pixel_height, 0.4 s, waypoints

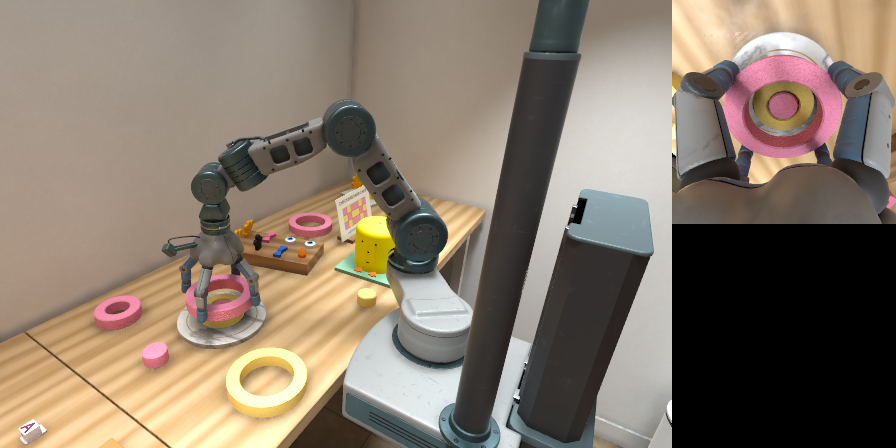R -246 533 790, -3 100 2, 21 -1 98, 147, tips 0 -83 158, 82 0 158, 0 82 158, -83 0 158. Base. Camera 609, 1 41 91, 100 -3 0

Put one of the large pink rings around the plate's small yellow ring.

R220298058500500500485t500502500i497501501m500497500r503501501 B500500501
